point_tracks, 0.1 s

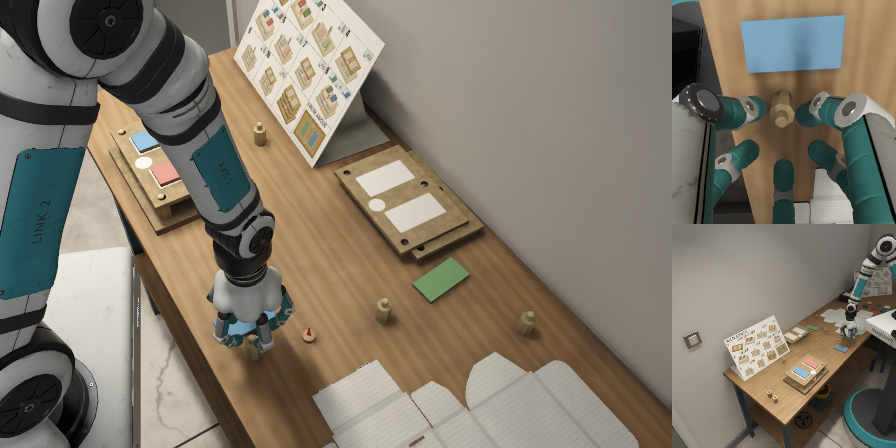R -132 161 1023, -4 64 77, 90 35 -25, 46, tips 0 -35 146, 27 -9 146, 17 23 146, -17 23 146, -28 -9 146. Base. Camera 984, 4 -64 -77
0: (246.1, 281.8, 0.931)
1: (233.0, 316.8, 1.031)
2: (269.6, 333.4, 1.015)
3: (0.000, -0.035, 0.146)
4: (0.027, -0.009, 0.146)
5: (0.017, 0.023, 0.146)
6: (-0.017, 0.023, 0.146)
7: (-0.028, -0.009, 0.146)
base: (0.000, 0.000, 0.000)

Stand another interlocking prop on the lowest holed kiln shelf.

0: (246.3, 287.9, 0.942)
1: (234.8, 322.7, 1.042)
2: (268.0, 337.8, 1.027)
3: (0.000, -0.031, 0.147)
4: (0.026, -0.008, 0.146)
5: (0.016, 0.022, 0.146)
6: (-0.015, 0.022, 0.146)
7: (-0.025, -0.008, 0.146)
